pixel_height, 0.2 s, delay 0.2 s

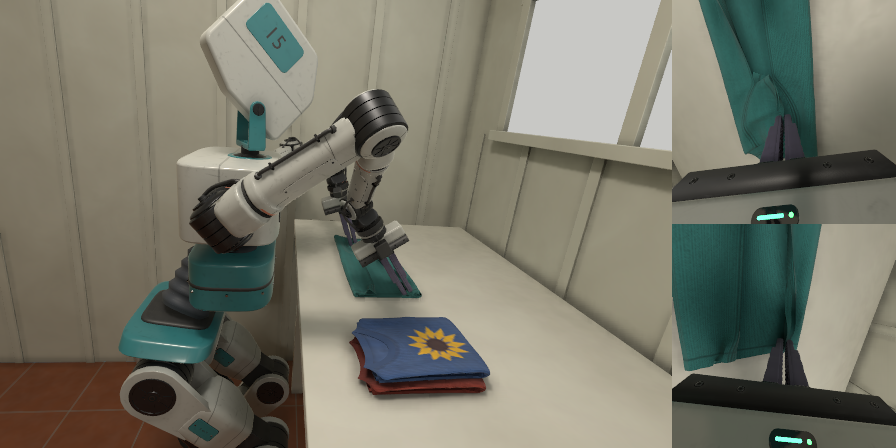R 213 412 848, 57 82 7, 81 -57 10, 5. L 92 408 1154, 34 94 4, -93 34 -12, 4. Base. Camera 434, 3 29 96, 100 -9 0

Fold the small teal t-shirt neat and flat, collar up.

R404285025500500504519 L352239029500500501520 B500500500
